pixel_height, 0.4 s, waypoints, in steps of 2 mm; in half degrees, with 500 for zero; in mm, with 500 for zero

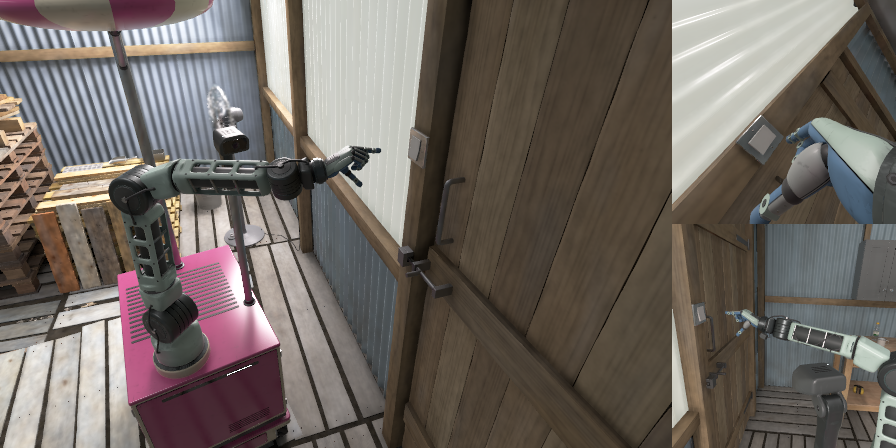R 82 396 921, 88 45 17, 45 -89 8, 61, tips 13 -11 103, 13 89 104, 5 37 62, -9 34 56, -18 32 50. Camera 1754, 0 52 85, 100 0 0

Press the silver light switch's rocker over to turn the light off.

R362169677500500500501t500500500i500501500m500500500r500500500l500500500
